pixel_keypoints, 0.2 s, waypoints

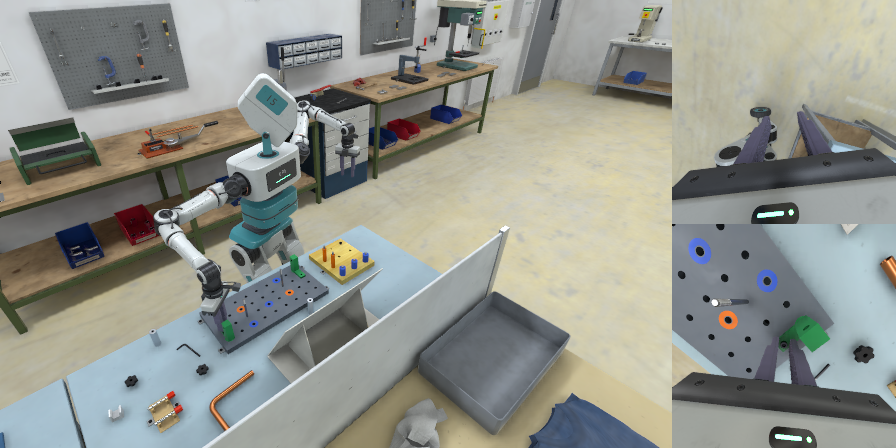R -423 379 1418, 2 83 56, -16 55 -82, 20. L 66 -284 2146, 2 83 56, 91 22 -35, 50. Base. Camera 1147, -2 -83 -56

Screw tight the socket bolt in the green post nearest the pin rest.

R381615500386643500388655501 L511394500 B500500500
